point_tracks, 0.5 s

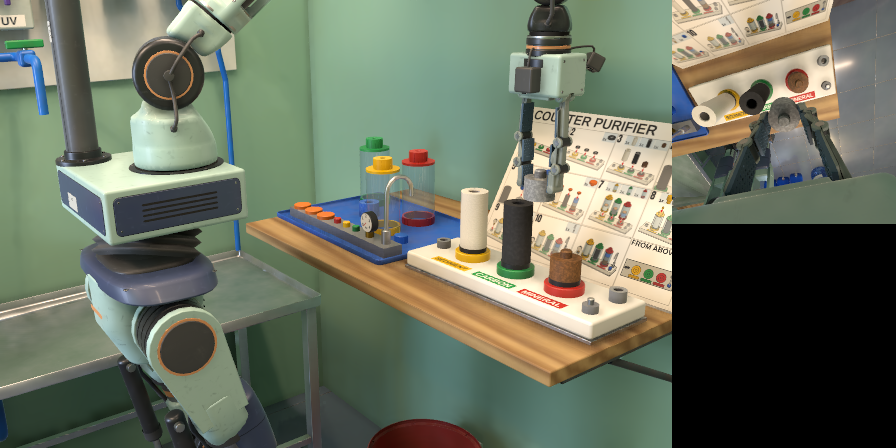R 311 -75 1106, 2 96 29, 56 23 -80, 45. Base. Camera 479, -3 -96 -29
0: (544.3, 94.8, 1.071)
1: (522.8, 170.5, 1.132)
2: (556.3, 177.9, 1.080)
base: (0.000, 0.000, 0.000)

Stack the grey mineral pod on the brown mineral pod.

0: (572.1, 136.7, 1.067)
1: (552.6, 211.2, 1.123)
2: (582.3, 219.0, 1.079)
